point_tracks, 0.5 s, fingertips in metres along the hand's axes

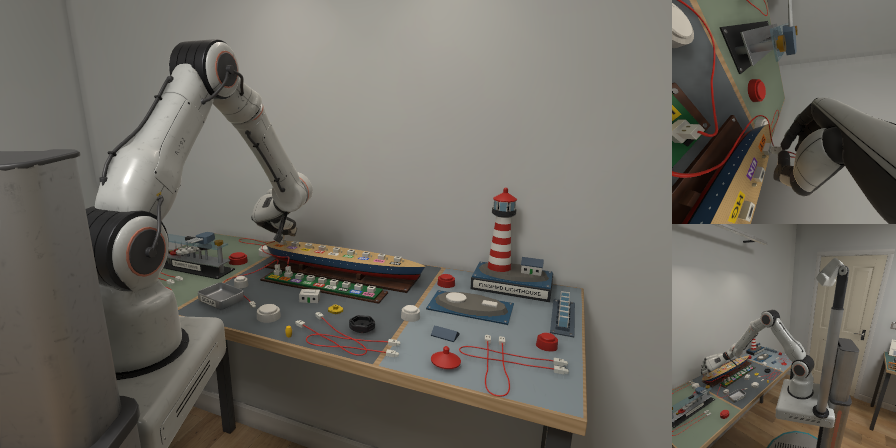R -164 26 1456, 28 45 84, -89 -20 41, 0, tips 23 53 155, 26 78 157, 9 61 98, -14 57 88, -30 57 79. Base. Camera 534, -2 -96 -29
0: (266.4, 213.1, 1.354)
1: (284.9, 232.0, 1.451)
2: (279.5, 230.6, 1.460)
3 thumb: (0.023, 0.053, 0.155)
4 index: (0.026, 0.078, 0.157)
5 middle: (0.009, 0.061, 0.098)
6 ring: (-0.014, 0.057, 0.088)
7 little: (-0.030, 0.057, 0.079)
base: (0.000, 0.000, 0.000)

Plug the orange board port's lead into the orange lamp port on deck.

0: (266.4, 215.5, 1.355)
1: (284.9, 234.3, 1.452)
2: (279.5, 232.9, 1.460)
3 thumb: (0.027, 0.072, 0.145)
4 index: (0.030, 0.060, 0.146)
5 middle: (0.009, 0.062, 0.091)
6 ring: (-0.014, 0.059, 0.081)
7 little: (-0.030, 0.059, 0.073)
